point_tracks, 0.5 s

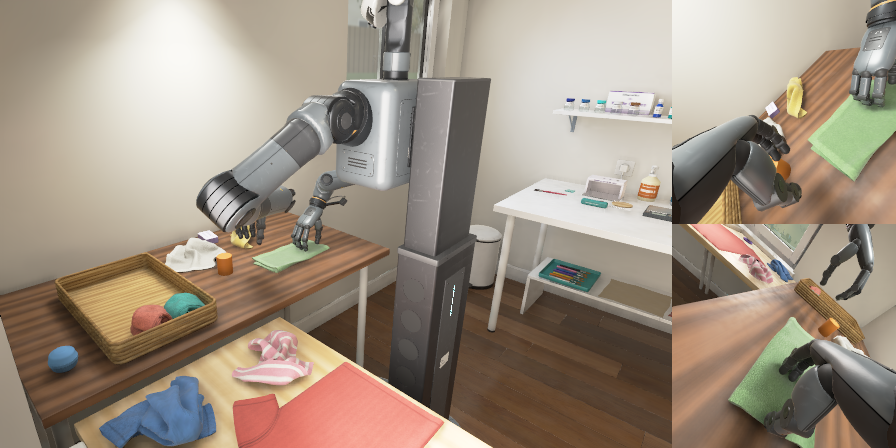R -93 72 1531, -1 94 35, -61 27 -74, 57, tips 17 11 123, 27 83 125, 6 84 124, -16 82 121. L -249 39 1283, -3 93 36, 59 31 -75, 44, tips 17 -17 124, 26 -77 125, 6 -77 125, -15 -77 121. Base. Camera 1378, 2 -93 -36
0: (309.3, 211.8, 1.489)
1: (316.3, 239.6, 1.560)
2: (302.6, 246.0, 1.503)
3: (0.017, 0.011, 0.123)
4: (0.027, 0.083, 0.125)
5: (0.006, 0.084, 0.124)
6: (-0.016, 0.082, 0.121)
10: (251.9, 198.3, 1.239)
11: (258.4, 239.1, 1.259)
12: (249.2, 232.2, 1.307)
13: (0.017, -0.017, 0.124)
14: (0.026, -0.077, 0.125)
15: (0.006, -0.077, 0.125)
16: (-0.015, -0.077, 0.121)
base: (0.000, 0.000, 0.000)

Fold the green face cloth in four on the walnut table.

0: (310.4, 212.2, 1.495)
1: (314.8, 241.1, 1.555)
2: (306.5, 245.0, 1.520)
3: (0.018, 0.030, 0.122)
4: (0.025, 0.069, 0.124)
5: (0.006, 0.074, 0.124)
6: (-0.014, 0.072, 0.121)
10: (251.8, 198.3, 1.240)
11: (258.3, 239.1, 1.259)
12: (249.1, 232.2, 1.307)
13: (0.017, -0.016, 0.124)
16: (-0.015, -0.078, 0.121)
